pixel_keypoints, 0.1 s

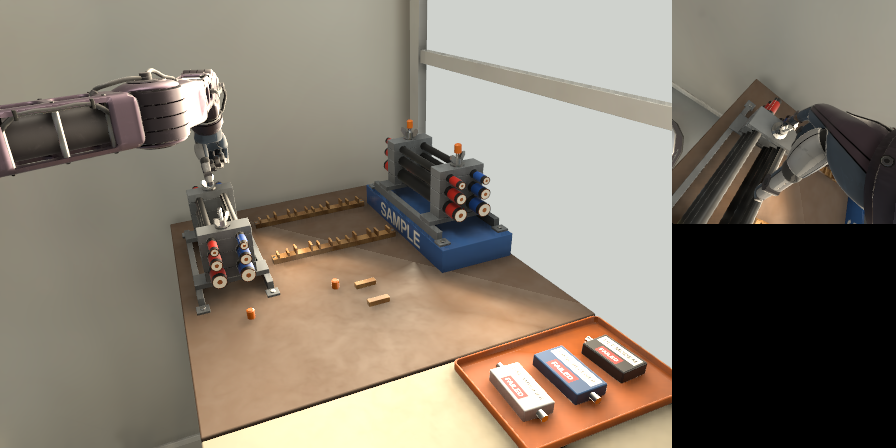R -261 -90 1058, 14 98 17, -23 -14 96, 58, tips 13 -10 103, 18 85 105, 5 36 62, -8 34 55, -18 32 50. Base. Camera 529, -7 -89 -44

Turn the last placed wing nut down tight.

R368349492378437494379434489t500500501i496497501m500500500r500500501l500500499 B500500500
